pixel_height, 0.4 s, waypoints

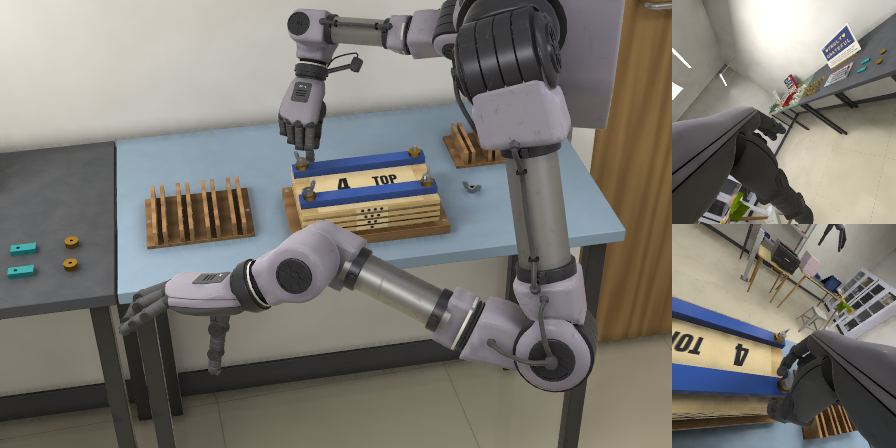R -82 1142 1809, -1 100 0, -30 0 -95, 22, tips 15 20 124, 22 69 125, 5 43 74, -11 40 66, -27 37 59. L -234 954 1059, -44 89 -15, 85 36 -38, 96, tips 15 12 123, 26 -105 124, 5 -106 125, -16 -106 122, -40 -102 103. Base. Camera 1264, -2 59 81, 100 3 0

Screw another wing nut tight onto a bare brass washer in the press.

R297150121500490500503t500500500i500507501m500500500r500500499l500500500 L174341310 B500500500
